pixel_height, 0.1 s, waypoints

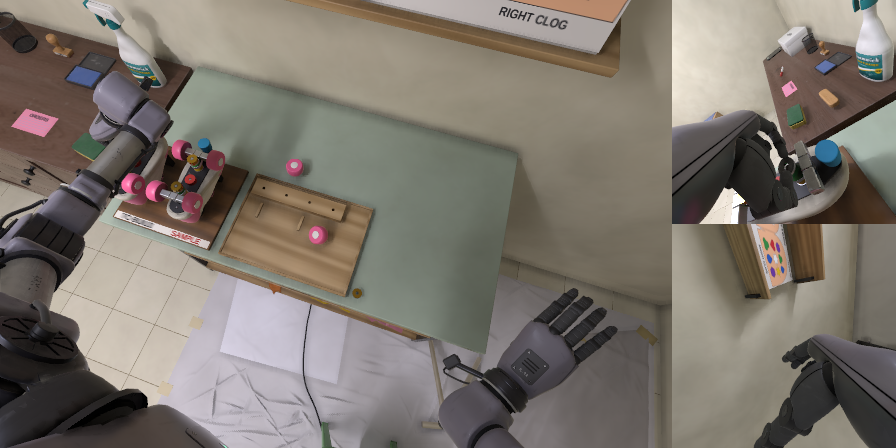R 369 570 44, 82 44 37, 18 -80 57, 96, tips 15 -12 123, 26 105 124, 5 106 125, -16 106 122, -40 102 103. L -512 701 496, 1 100 0, 98 -1 -22, 9, tips 16 -28 108, 22 -60 109, 5 -45 64, -12 -42 57, -28 -40 52. Base. Head 33 69. Camera 869, 0 93 36, 100 0 0

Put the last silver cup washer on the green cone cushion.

R557323299500500501500t500500500i500500500m500500500r500500500 L133142162501500500491t501495499i500504498m500500500r500501501l500500500 B499500500 E499500
